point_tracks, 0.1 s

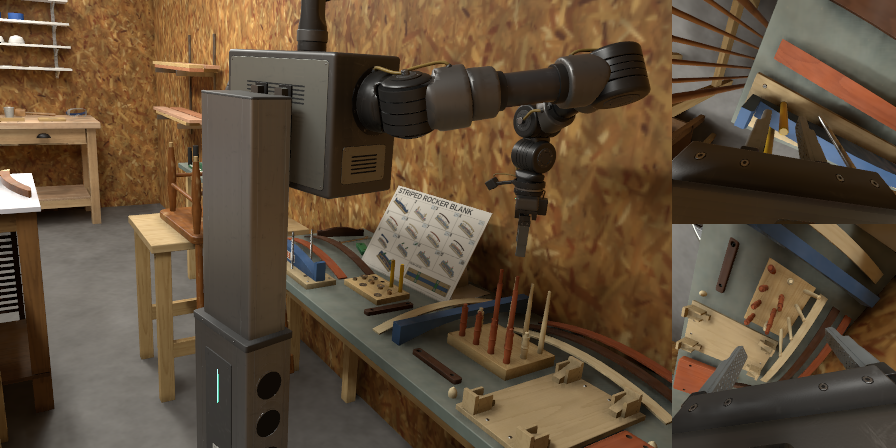R 433 47 1344, -5 96 27, 30 -24 92, 110. L -238 -8 2128, -5 96 27, 70 23 -68, 35. Base. Camera 667, 5 -96 -27
0: (526.9, 193.0, 1.311)
1: (519.7, 250.9, 1.284)
2: (520.0, 235.7, 1.404)
10: (271.6, 189.3, 2.096)
11: (275.6, 222.6, 2.110)
12: (266.4, 219.3, 2.146)
base: (0.000, 0.000, 0.000)

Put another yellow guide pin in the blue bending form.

0: (527.0, 193.0, 1.312)
1: (519.8, 250.9, 1.284)
2: (520.1, 235.7, 1.404)
10: (271.7, 188.8, 2.096)
11: (275.9, 222.2, 2.108)
12: (266.0, 218.7, 2.148)
